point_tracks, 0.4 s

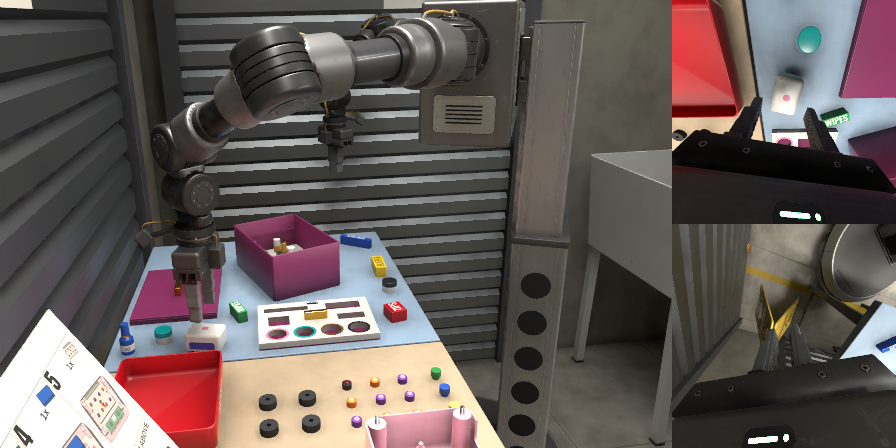R 0 -168 1740, 2 94 33, 63 25 -74, 19. L -233 143 1025, 2 94 33, 11 -33 94, 59. Base. Camera 553, -2 -94 -33
0: (334.0, 126.2, 1.700)
1: (330.9, 165.4, 1.755)
2: (339.1, 167.7, 1.726)
10: (194.7, 240.6, 0.985)
11: (208.5, 294.6, 1.062)
12: (194.0, 315.5, 0.988)
base: (0.000, 0.000, 0.000)

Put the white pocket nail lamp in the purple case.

0: (334.1, 126.3, 1.700)
1: (330.9, 165.5, 1.755)
2: (339.1, 167.8, 1.726)
10: (195.2, 245.6, 0.989)
11: (209.0, 299.0, 1.066)
12: (194.6, 320.2, 0.992)
base: (0.000, 0.000, -0.001)
